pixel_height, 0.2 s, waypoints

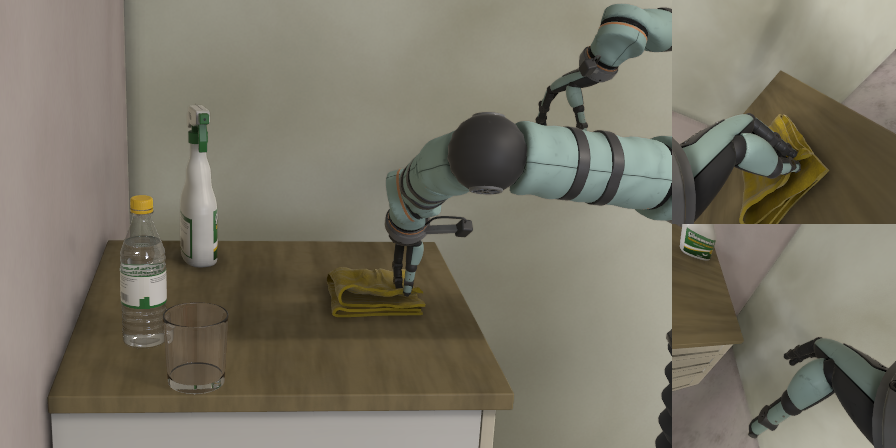R 395 381 1764, 0 100 0, -59 0 81, 81, tips 13 -10 103, 18 89 104, 3 90 105. L 128 587 1541, 0 100 0, 9 0 -100, 1, tips 13 -29 106, 19 -42 105, 2 -43 106. Camera 627, 1 30 95, 100 -3 0

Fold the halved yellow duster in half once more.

R561128246500500500500 L405283042500500500499t503477489i498510495m501502496
